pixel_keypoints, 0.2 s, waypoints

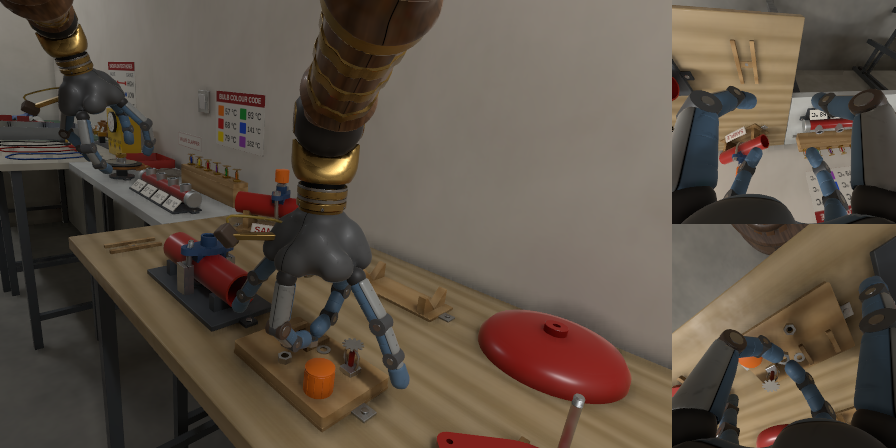R -34 153 535, -9 95 29, 54 -19 82, 10, tips 0 -14 162, 129 0 171, 0 16 162, -129 0 170. L -493 -164 916, 9 77 63, -100 9 3, 110, tips 0 65 179, 64 0 179, 0 -65 179, -65 0 178. Base. Camera 1238, 9 -95 -29

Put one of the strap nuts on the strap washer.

R480543500468673508477664492t500505496i493500504m500492495r508500505 L258314501256395500308386501t500500500i500500500m500500500r500500500 B501500500
